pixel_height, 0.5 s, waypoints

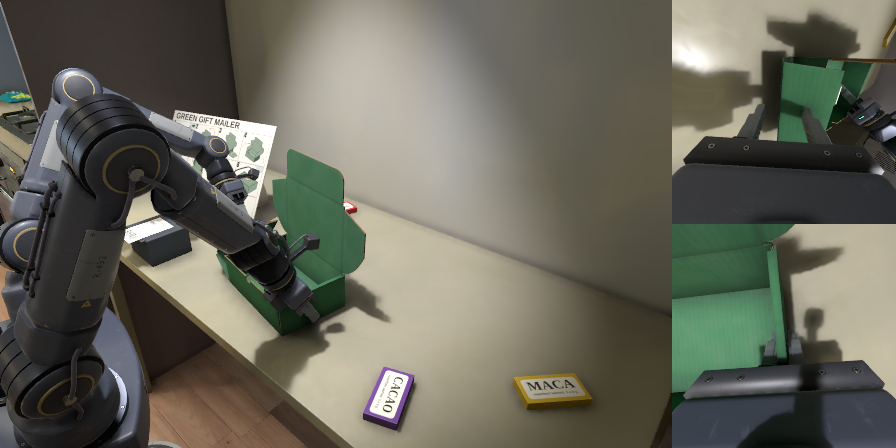R -65 577 720, 38 88 28, 58 1 -81, 10. L -236 528 974, 39 75 -53, 45 -66 -61, 54. Base. Camera 599, -1 46 89, 100 2 0

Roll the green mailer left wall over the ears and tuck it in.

R312316014501500496499 L256237086511500507501 B500500500
